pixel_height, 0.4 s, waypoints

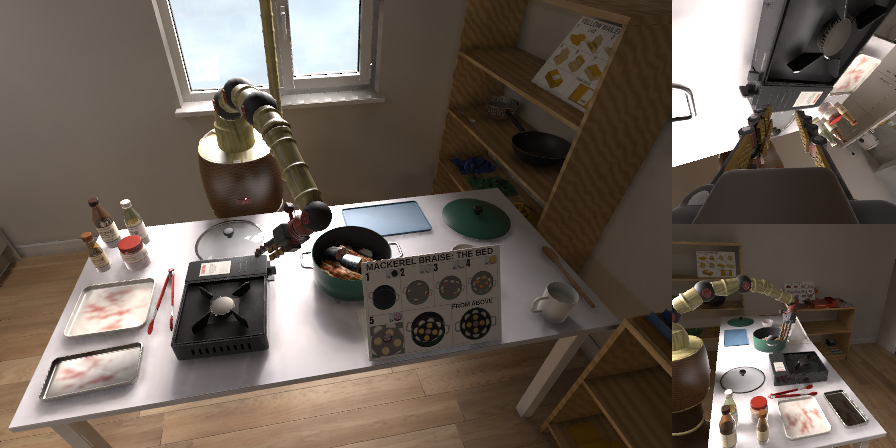R -227 824 868, -62 74 28, -75 -43 -50, 38. Base. Camera 1022, 0 63 77, 100 1 0

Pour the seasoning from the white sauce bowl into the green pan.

R265251198 B499613500
